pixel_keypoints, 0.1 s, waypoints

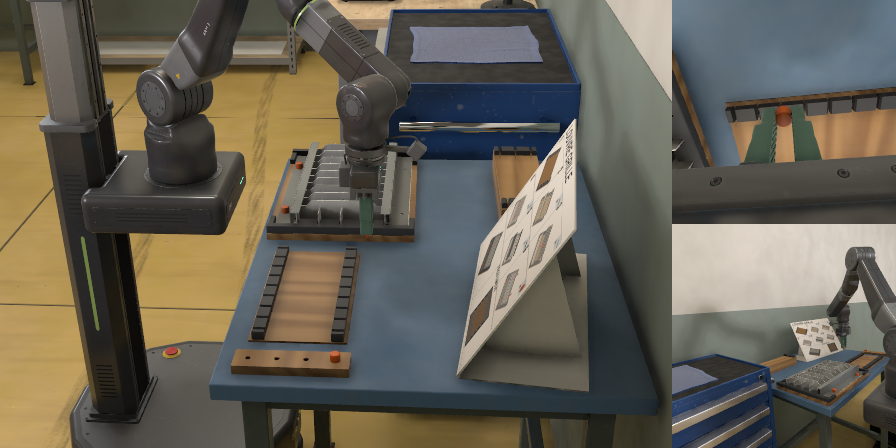R 53 1 1642, 3 89 45, -10 45 -89, 14. Base. Camera 853, -3 -89 -45

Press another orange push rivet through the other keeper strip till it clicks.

R552367562552455557552461565 B500500500
